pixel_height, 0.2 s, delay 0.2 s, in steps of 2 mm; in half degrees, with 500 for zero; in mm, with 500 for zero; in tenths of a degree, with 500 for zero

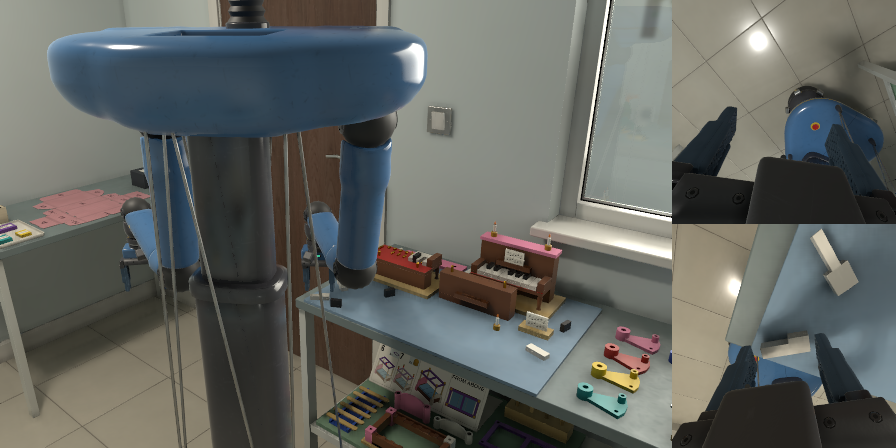R -58 784 1505, 0 100 0, 100 0 -10, 62. L -549 754 1468, 0 100 0, 99 0 13, 94. Base. Camera 1563, 0 37 93, 100 1 0

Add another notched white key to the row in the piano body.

R319286387500500500500 L146283405 B500500500
